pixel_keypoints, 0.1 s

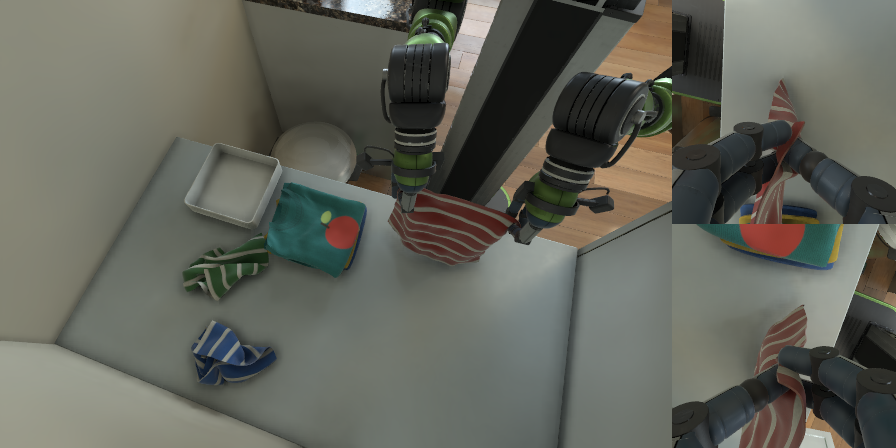R 123 -52 655, 5 37 93, -1 -93 37, 0, tips 0 -3 141, 12 5 144, -12 6 145. L 315 3 620, 5 37 93, -28 90 -34, 0, tips 0 6 146, 12 -4 146, -12 -3 147. Base. Camera 831, -5 -37 -93

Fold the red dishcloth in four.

R570427528561479525561464524t500517490i500484492m500483491 L706482524672526522673511521t500469479i500524487m500523487 B500500500
